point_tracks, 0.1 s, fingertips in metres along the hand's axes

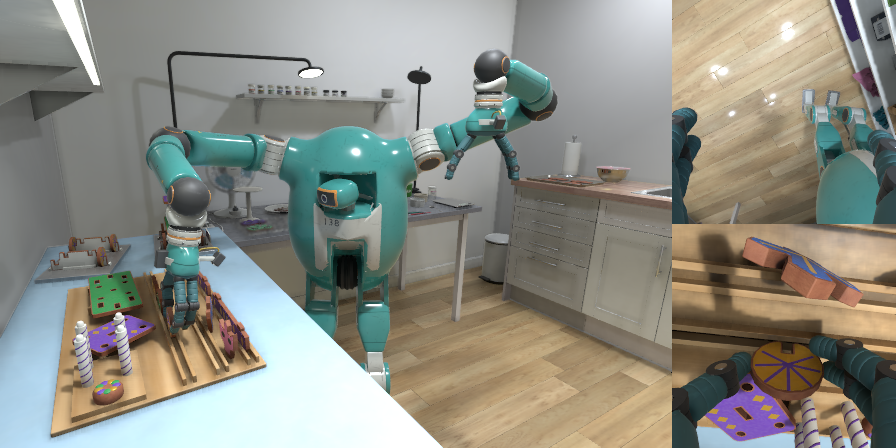R -310 178 756, -18 97 14, 65 22 -73, 47, tips 0 -33 145, 12 27 145, -12 36 147. L 341 -118 923, 0 97 25, -100 -1 3, 126, tips 0 75 145, 12 -74 147, -12 -74 147. Base. Camera 414, 0 -97 -25
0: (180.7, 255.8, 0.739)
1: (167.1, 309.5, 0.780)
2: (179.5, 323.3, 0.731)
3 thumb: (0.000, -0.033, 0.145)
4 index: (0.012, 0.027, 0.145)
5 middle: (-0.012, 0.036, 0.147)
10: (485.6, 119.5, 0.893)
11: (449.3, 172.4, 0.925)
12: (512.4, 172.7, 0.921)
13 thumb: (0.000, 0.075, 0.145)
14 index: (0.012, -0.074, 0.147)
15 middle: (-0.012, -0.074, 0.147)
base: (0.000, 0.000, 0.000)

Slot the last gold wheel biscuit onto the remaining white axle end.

0: (172.6, 240.9, 0.748)
1: (160.6, 296.0, 0.784)
2: (169.3, 305.9, 0.745)
3 thumb: (0.000, -0.027, 0.144)
5 middle: (-0.012, 0.026, 0.146)
10: (485.6, 119.4, 0.893)
11: (449.2, 172.4, 0.925)
12: (512.4, 172.6, 0.921)
